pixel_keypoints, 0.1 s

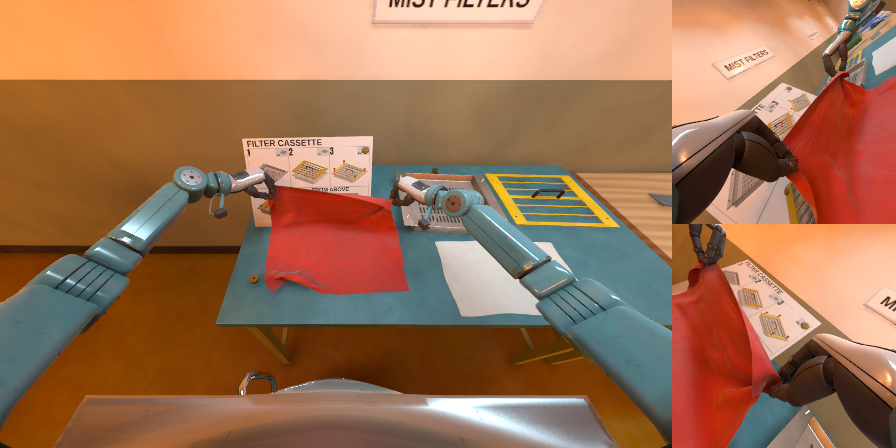R 188 -77 717, -24 28 93, -47 -87 14, 0, tips 16 37 125, 20 52 126, 4 49 127. L -199 -93 694, 35 35 87, -67 74 -3, 0, tips 15 -39 125, 19 -49 125, 5 -47 125. Base. Head 0 50. Camera 638, 0 -64 -77

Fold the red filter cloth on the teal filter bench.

R579453503559482500556474501t502522492i499487495m501492496 L408443503432477499437470499t502480492i501513494m499506497 E499500
